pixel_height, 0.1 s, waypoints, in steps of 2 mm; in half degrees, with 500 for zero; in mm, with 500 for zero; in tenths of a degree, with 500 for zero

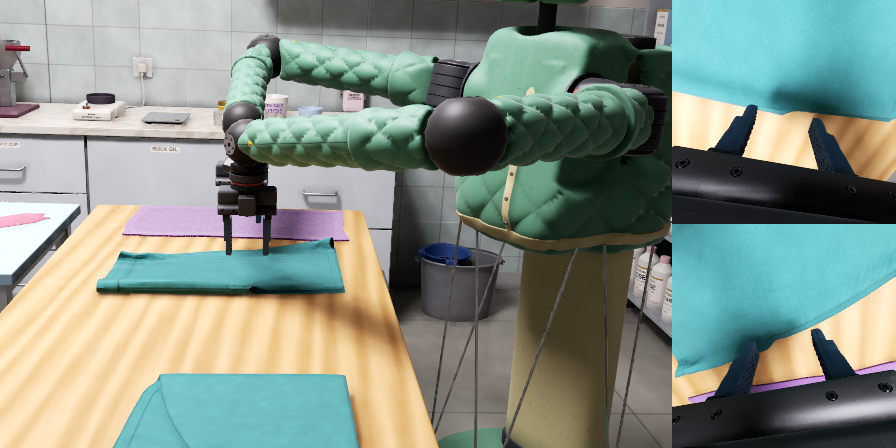R -188 483 1678, 0 100 0, -100 0 -4, 61. L -153 485 1464, 1 100 0, 100 -1 8, 60. Base. Camera 1375, 1 28 96, 100 -4 0

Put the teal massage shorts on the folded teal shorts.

R246242415500499500500 L240278415500501500500 B500500500
